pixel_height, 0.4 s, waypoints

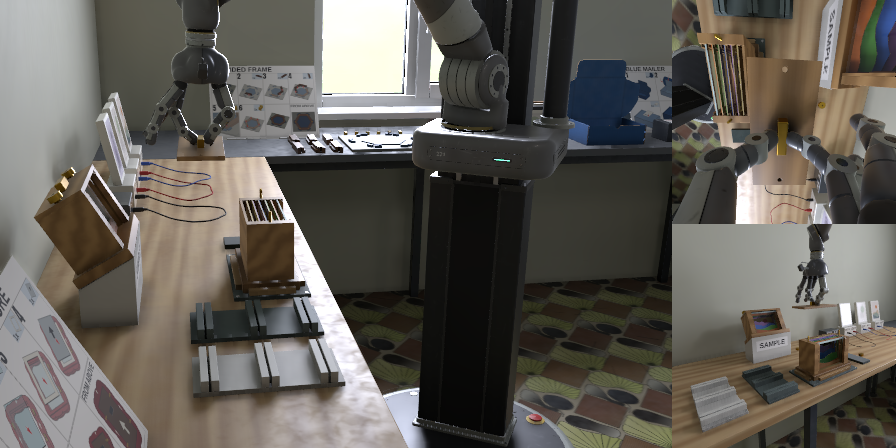R -272 305 1609, -4 100 -1, -99 -4 -16, 8, tips 0 -19 175, 30 94 176, 0 12 177, -30 103 174. Base. Camera 596, 0 29 96, 100 -2 0

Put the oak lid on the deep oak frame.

R221162241500506500492t500511496m500482492r500505496 B500500500
